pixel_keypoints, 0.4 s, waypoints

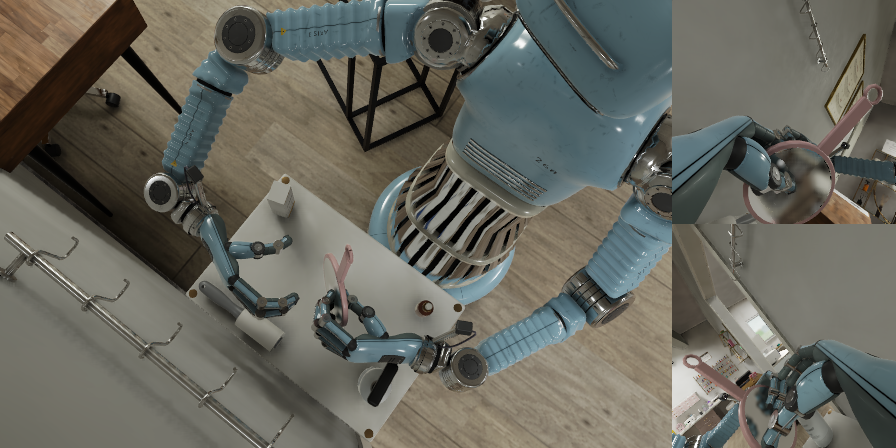R -83 76 955, 98 -6 20, 13 93 -35, 84, tips 16 39 127, 25 140 127, 6 140 127, -11 140 123, -27 142 106. L 2 127 973, -39 -81 44, 90 -23 38, 3, tips 16 -77 126, 24 -98 127, 7 -96 127, -11 -95 122, -27 -96 106. Camera 1994, 0 -23 -97

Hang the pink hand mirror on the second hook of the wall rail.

R369595545437563568429653585t500499500i500500501m500500500r500500500l500500500 L544724439515622444505627448t502479490i498513496m499505498r500503499l500499500
